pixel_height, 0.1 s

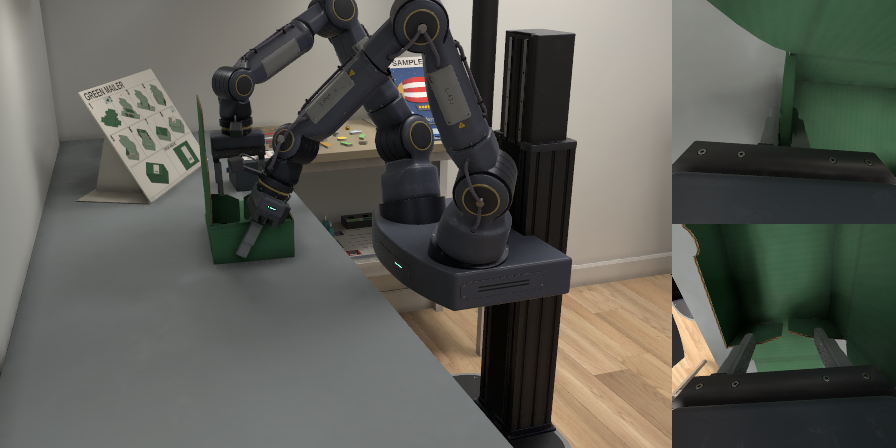R -212 448 1545, 2 100 0, -98 2 -22, 76. L -185 504 1324, -47 87 -11, -22 1 98, 10. Base. Camera 530, 0 33 95, 100 2 0

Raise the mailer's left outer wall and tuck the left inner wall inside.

R241192070501500499501 L243254014500500503498 B500500500
